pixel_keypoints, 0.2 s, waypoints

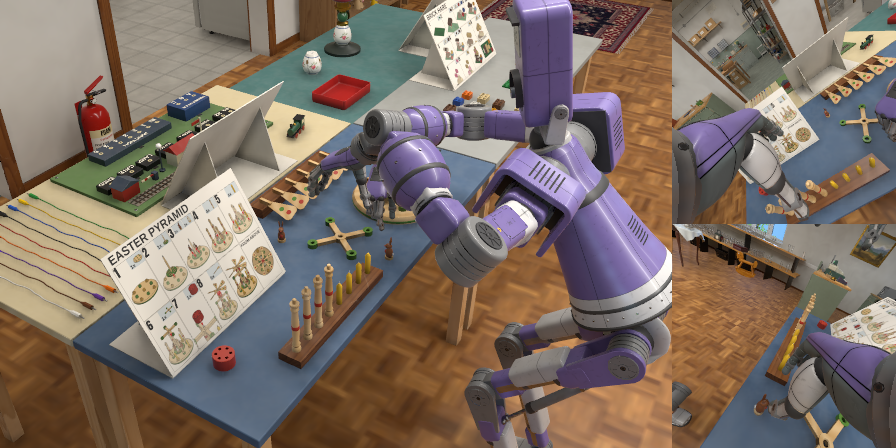R 128 -10 1820, 16 87 46, -50 47 -73, 28, tips 15 16 125, 15 76 126, 6 43 74, -10 40 66. L 14 -60 1508, 0 81 58, 85 31 -43, 96, tips 15 12 123, 21 -106 124, 4 -106 125, -13 -107 122. Base. Camera 1167, 0 -81 -58

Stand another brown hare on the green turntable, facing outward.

R543440508552497506545508509t500499500i500500500m500500500r500500499 L506381500 B500500500
